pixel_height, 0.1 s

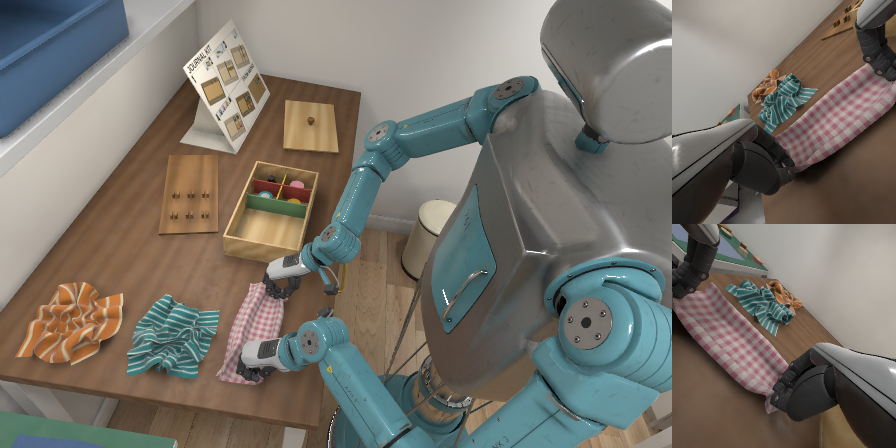R -14 831 592, -4 100 1, -99 -4 10, 0, tips 17 41 122, 21 55 124, 4 54 124. L -35 826 393, 0 100 1, 99 0 -10, 0, tips 15 -45 122, 20 -56 125, 4 -54 123. Base. Camera 853, 10 70 71, 99 -14 0

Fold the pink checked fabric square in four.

R278287042500500497500t501519491i499486494m501496498 L258367046500500500501t503481491i499515494m500503498
